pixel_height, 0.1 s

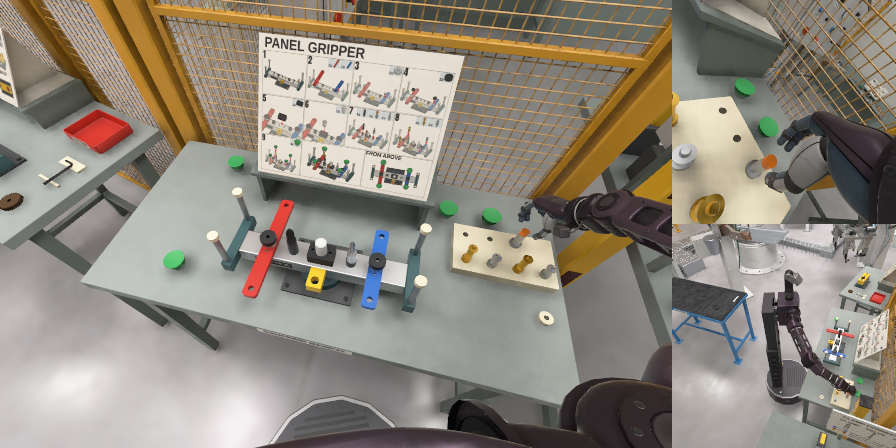R 451 596 409, 0 100 0, -19 0 98, 37, tips 12 15 104, 20 64 105, 5 64 105, -8 34 56, -18 33 50. Base. Head -8 55. Camera 691, 0 82 57, 100 0 0

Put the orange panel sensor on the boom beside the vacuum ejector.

R525229076499499501491t500505500i500495500m500496500l500500499 B500500500 E501500
